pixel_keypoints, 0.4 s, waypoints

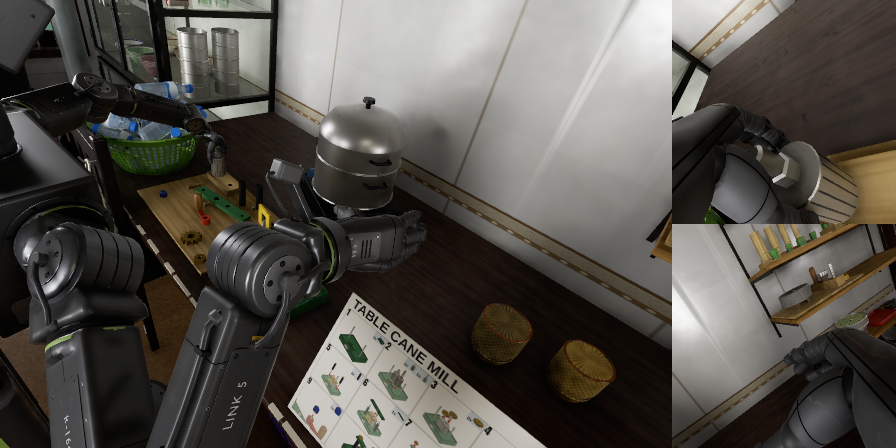R 53 -12 461, 12 -27 95, 99 12 -9, 81, tips 13 -10 103, 18 89 104, 3 90 105, -11 90 102, -24 88 86. L -440 -247 1324, -14 79 60, -36 52 -77, 49, tips 12 -7 105, 20 -71 106, 5 -67 106, -9 -34 55, -18 -32 50. Base. Camera 752, 14 -79 -59

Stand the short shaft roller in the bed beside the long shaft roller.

R539530499502478499579491499t500500500 L379353500377404506385396495t503467492i499518497m500517494r500500497l501500498
